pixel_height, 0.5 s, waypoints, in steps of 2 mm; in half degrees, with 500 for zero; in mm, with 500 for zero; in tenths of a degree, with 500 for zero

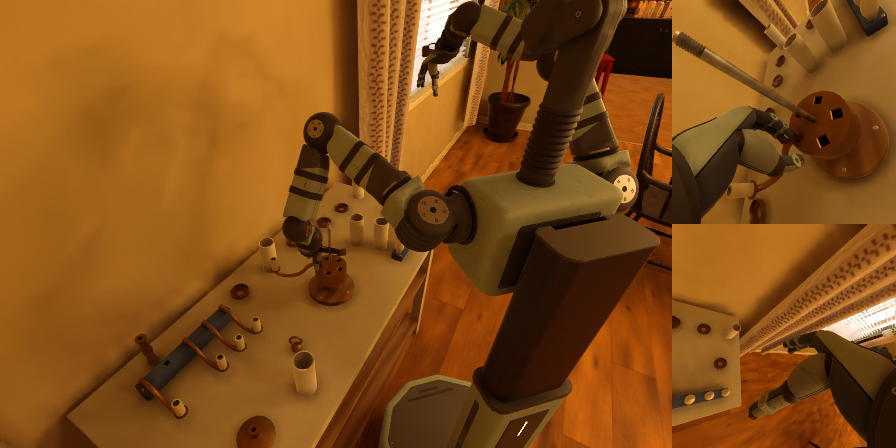R 268 311 1086, 0 100 0, -25 0 97, 81, tips 13 -11 103, 20 89 104, 5 90 105, -9 34 55. L -74 729 778, -1 100 -1, 6 -1 -100, 25, tips 12 -20 104, 20 -57 105, 5 -58 105, -8 -34 55. Base. Camera 1642, -1 60 80, 100 2 0

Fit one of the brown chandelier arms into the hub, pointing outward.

R427087666500500500500t500500500i500500500m500500500r500500501 L316263456499500500514t500507500i500489500m500493500r500500500 B500500500
